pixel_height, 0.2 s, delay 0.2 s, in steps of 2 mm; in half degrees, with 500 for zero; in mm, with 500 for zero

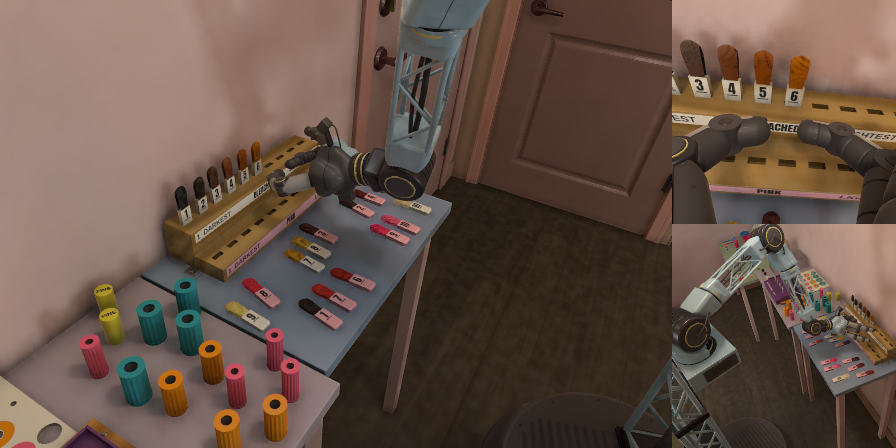R -81 541 896, -81 33 48, 49 -5 87, 23, tips 0 -24 158, 30 114 165, 0 22 160, -30 117 163. Camera 1464, 3 60 80, 100 -5 0

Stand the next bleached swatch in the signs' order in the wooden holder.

R296183461480502471499t500500500i500510493m500499500r500507495
